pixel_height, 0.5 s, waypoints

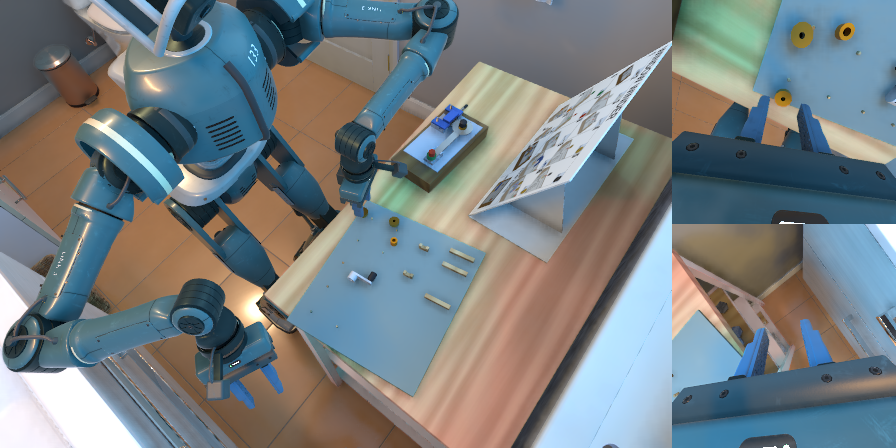R -208 734 126, 23 89 -39, -90 4 -44, 41. L -39 833 544, 0 100 0, -37 0 -93, 36. Base. Camera 894, -10 86 51, 99 12 0

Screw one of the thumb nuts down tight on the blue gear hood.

R262391159 L362209031500501499500 B500500500
